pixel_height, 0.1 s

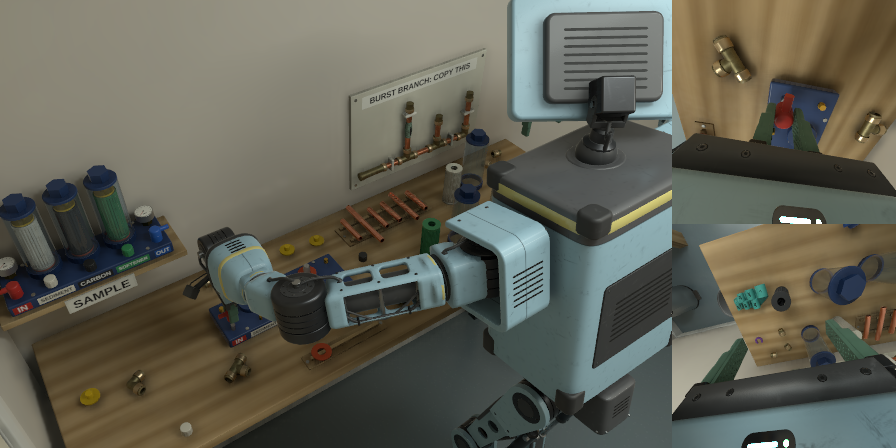R 532 918 1413, -1 100 0, -84 -1 -53, 110. L -267 1103 930, -1 100 -2, -50 1 86, 24. Base. Camera 1190, -1 67 75, 100 2 0

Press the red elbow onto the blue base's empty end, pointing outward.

R541123272 L230313082500500500476 B500500500
